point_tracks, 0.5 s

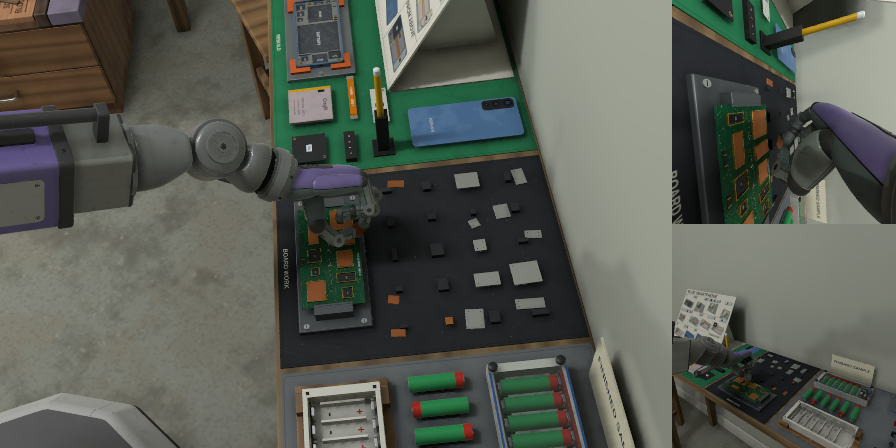R 34 16 1060, 47 82 33, 79 -55 25, 0, tips 18 37 104, 19 60 104, 7 33 76, -8 29 69, -17 31 61. Base. Camera 908, -10 -58 -81
0: (316.8, 156.3, 1.021)
1: (355.1, 239.7, 1.057)
2: (367.3, 231.1, 1.062)
3: (0.018, 0.037, 0.104)
4: (0.019, 0.060, 0.104)
5: (0.007, 0.033, 0.076)
6: (-0.008, 0.029, 0.069)
7: (-0.017, 0.031, 0.061)
base: (0.000, 0.000, 0.000)

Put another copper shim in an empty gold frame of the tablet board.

0: (295.0, 163.0, 1.021)
1: (312.0, 254.2, 1.054)
2: (327.1, 250.0, 1.054)
3: (0.018, 0.040, 0.103)
4: (0.019, 0.057, 0.103)
5: (0.007, 0.033, 0.075)
6: (-0.008, 0.029, 0.067)
7: (-0.016, 0.031, 0.062)
